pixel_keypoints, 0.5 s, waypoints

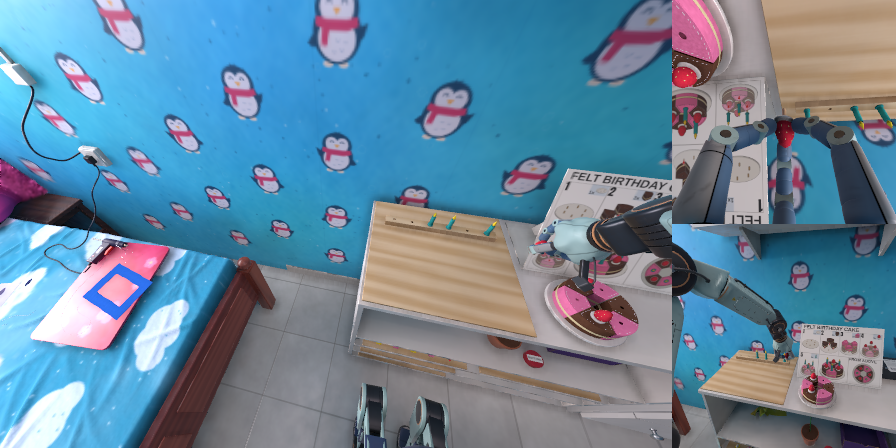R 516 54 555, 16 21 97, -69 -68 26, 21, tips 0 -18 146, 16 9 147, -16 9 146. Base. Camera 615, 0 -64 -77

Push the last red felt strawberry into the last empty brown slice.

R821562415772574425762559424t500503499i496498498m504498498 B500500500
